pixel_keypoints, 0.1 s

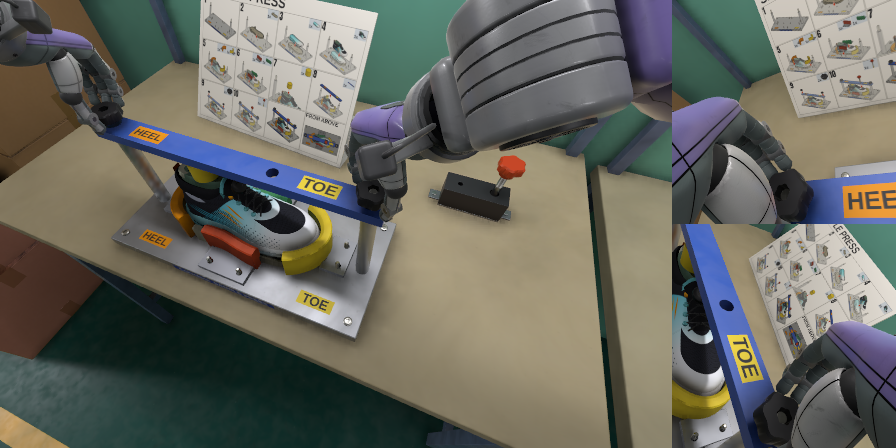R 45 -39 365, 1 58 81, -38 -75 54, 49, tips 15 15 124, 21 79 125, 4 79 125, -13 79 121. L -340 -167 455, 0 59 81, 8 81 -58, 49, tips 15 -15 124, 21 -79 126, 4 -78 126, -12 -79 121. Base. Head 0 54. Camera 491, 0 -58 -81

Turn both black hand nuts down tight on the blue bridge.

R551310503562474512514426492t500500500i500501500m500500500r500500500 L207193499270350500269310499t500500500i500500500m500500500r500500500 B500500500
